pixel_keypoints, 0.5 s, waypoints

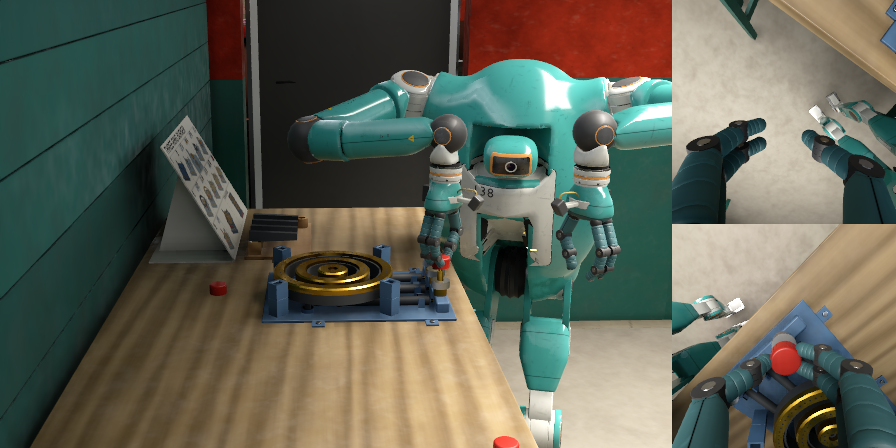R 201 61 1660, -2 97 25, -64 18 -75, 23, tips 0 -20 144, 12 20 146, -12 20 146. L 427 73 1502, 0 96 28, -49 -25 84, 38, tips 0 28 145, 12 -27 147, -12 -27 146. Base. Camera 628, 0 -96 -28

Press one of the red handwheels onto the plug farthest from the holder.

R607464502608553499599558505t500532483i500472487m500472487 L751461500732553501758570498t500500500i500501500m500500500 B500500500
